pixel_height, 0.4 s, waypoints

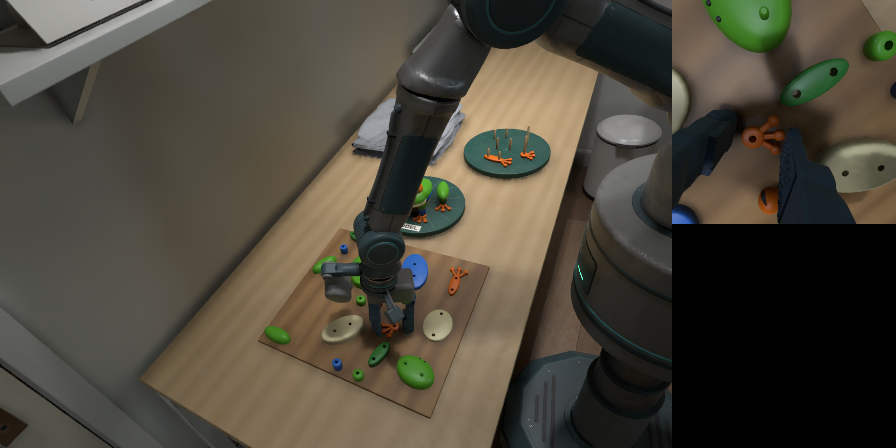R -45 727 494, -10 99 0, -99 -10 1, 43. Base. Camera 748, -12 66 74, 98 18 0

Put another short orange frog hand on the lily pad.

R380325019500500500488 B500500500
